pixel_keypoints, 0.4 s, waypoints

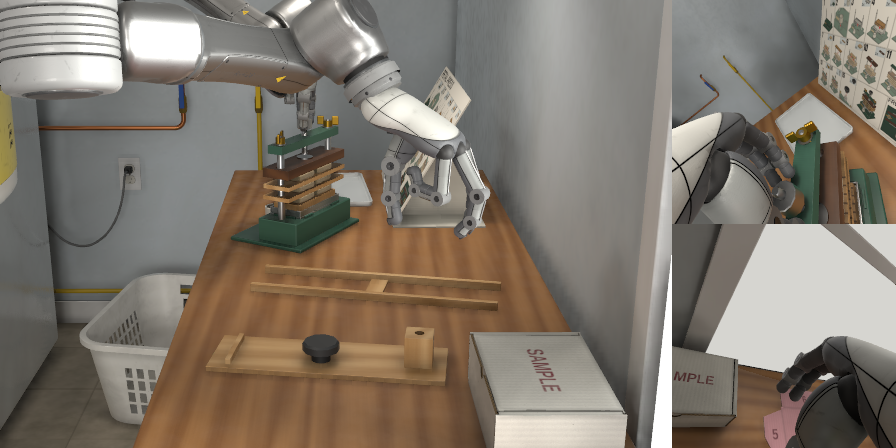R 105 -8 1122, 0 95 30, 87 15 -47, 66, tips 12 10 134, 26 92 136, 7 92 135, -11 44 71. L -60 -202 1955, 0 95 31, 0 31 -95, 39, tips 14 -23 134, 25 -78 135, 6 -78 135, -11 -43 71. Base. Camera 639, 0 -95 -31

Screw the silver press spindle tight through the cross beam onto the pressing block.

R596331500557480501630499499t500500500m500500500r500500500 L468252500468349502469340498t501496500i500504500m500505500 B500500500
